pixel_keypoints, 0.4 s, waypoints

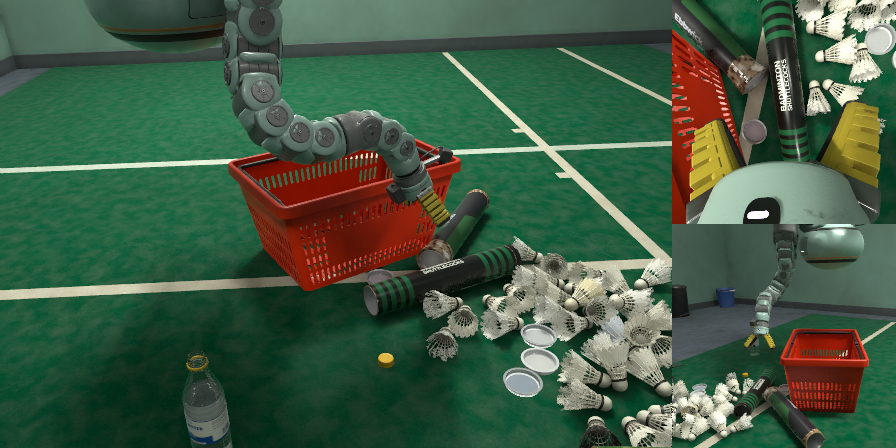R 197 -28 1239, 43 70 57, 42 41 -81, 83. Camera 783, -3 -89 -46

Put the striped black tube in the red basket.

R570475536578519531602547537
